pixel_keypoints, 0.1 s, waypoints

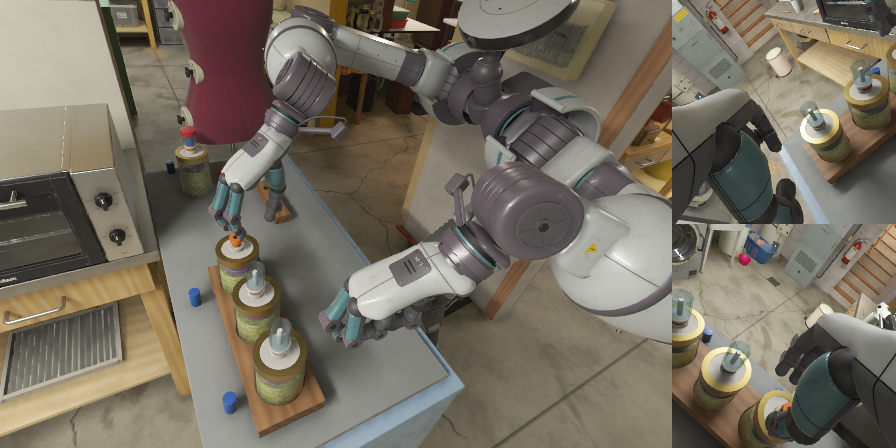R -152 -8 653, -12 77 63, -75 35 -57, 47, tips 21 24 153, 34 92 155, 9 92 154. L 48 151 483, -11 76 64, 95 -11 29, 23, tips 24 -28 133, 25 -88 135, 9 -54 92. Camera 673, 11 -76 -64

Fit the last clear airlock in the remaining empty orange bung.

R415401545433474540402491544t500500500m500500500 L552576501550658500518669498t500500500i500500500m500500500
